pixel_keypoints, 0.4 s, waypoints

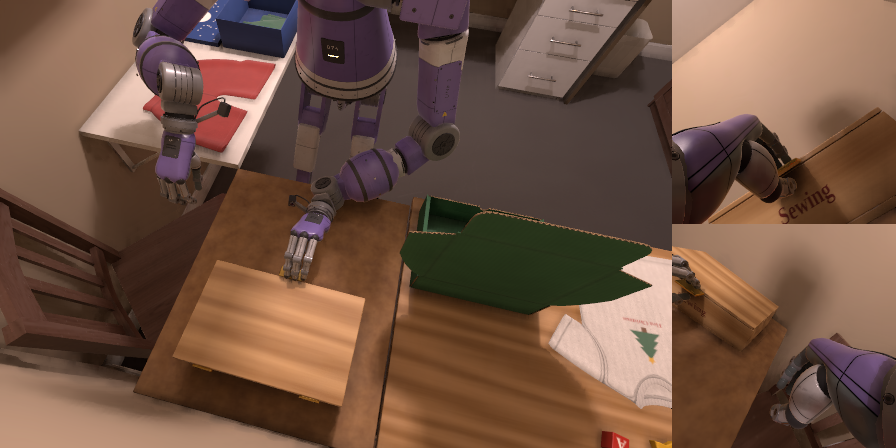R -313 -70 737, -5 54 84, -23 81 -53, 22, tips 15 28 124, 21 65 125, 4 65 125, -12 66 122. L -90 100 695, -25 96 -10, 7 12 99, 17, tips 14 -31 124, 21 -64 126, 4 -64 125, -12 -63 121. Base. Camera 1527, 3 -48 -88

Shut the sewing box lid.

R339393500363438502353464497t500500500i500500499r500500500 L476469514464551525460551514t501505500i500496499m500497499r500495500
